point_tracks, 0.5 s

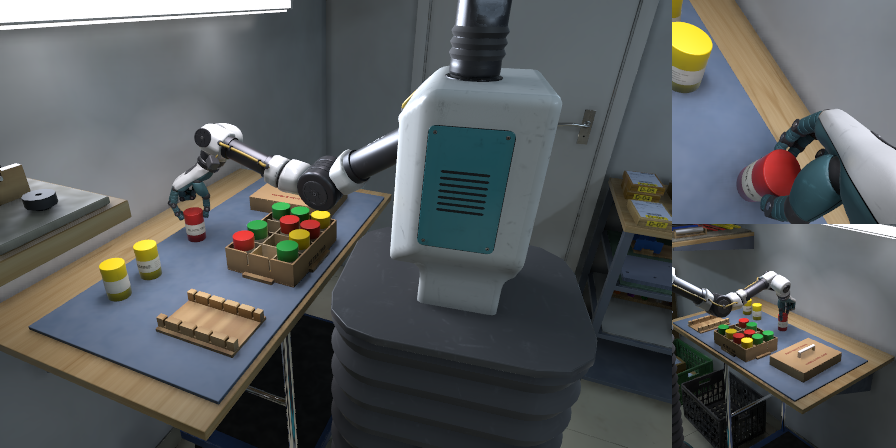R -380 -28 1167, 0 89 46, -99 4 -9, 45, tips 15 13 125, 24 74 126, 6 73 126, -10 40 66, -21 40 59. Base. Camera 603, 1 -89 -46
0: (184.3, 169.6, 1.112)
1: (203.8, 212.0, 1.170)
2: (178.5, 213.0, 1.164)
3: (0.015, 0.013, 0.125)
4: (0.024, 0.074, 0.126)
5: (0.006, 0.073, 0.126)
6: (-0.010, 0.040, 0.066)
7: (-0.021, 0.040, 0.059)
base: (0.000, 0.000, 0.000)

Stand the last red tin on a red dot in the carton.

0: (184.8, 165.7, 1.106)
1: (201.0, 208.5, 1.164)
2: (182.3, 209.3, 1.159)
3: (0.016, 0.033, 0.122)
4: (0.023, 0.065, 0.124)
5: (0.006, 0.065, 0.123)
6: (-0.010, 0.040, 0.060)
7: (-0.021, 0.040, 0.055)
